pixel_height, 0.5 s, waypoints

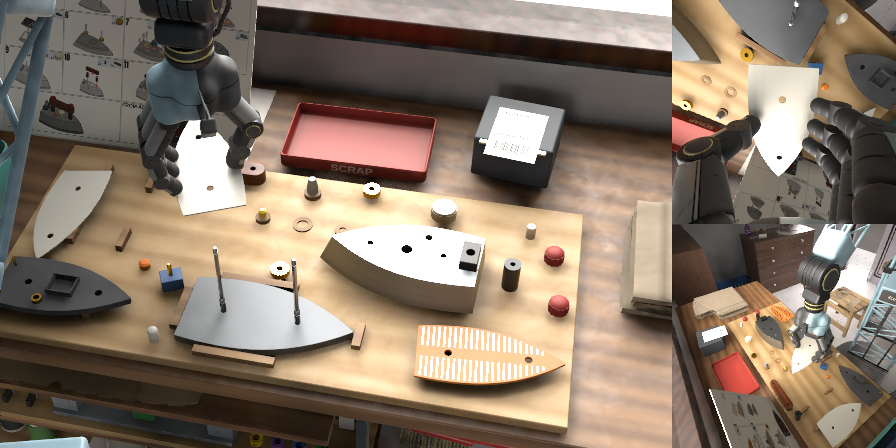R -191 908 1031, -3 100 5, -97 -2 -24, 62, tips 0 -43 176, 30 42 178, 0 41 178, -30 38 178. Base. Camera 1088, -1 71 71, 100 2 0

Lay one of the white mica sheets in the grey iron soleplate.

R217178210496618501485t500512498i500493499m500493499r500494499 B500500500
